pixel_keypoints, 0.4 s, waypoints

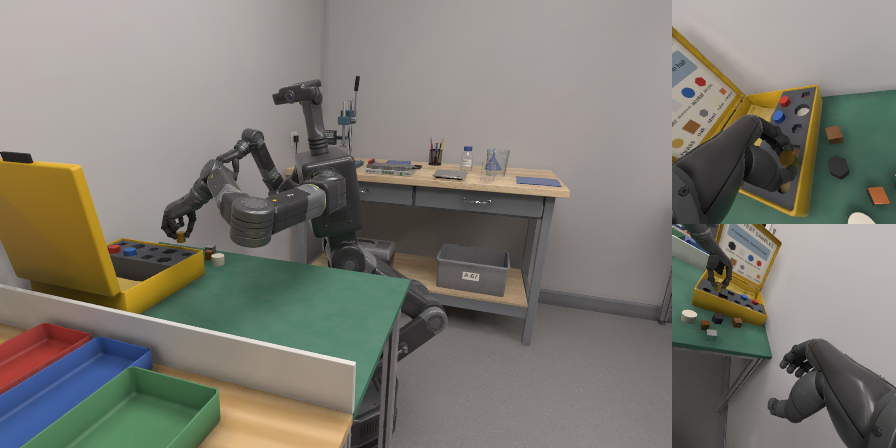R -438 -169 1665, -15 99 5, -72 -8 -69, 48, tips 15 15 124, 21 78 125, 4 79 125, -13 79 121, -27 81 109. L -465 28 1260, -13 88 45, 96 -1 29, 19, tips 15 -28 125, 25 -62 126, 6 -62 125, -10 -43 56, -22 -42 50. Base. Camera 1307, 2 -96 -29

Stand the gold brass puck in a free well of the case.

R393390500398437503380433498t500500500i500500500m500500500r500499500l500499501 L346463482352518481344519484t503484496i498511497m499506497r500501500l501500500 B500500500
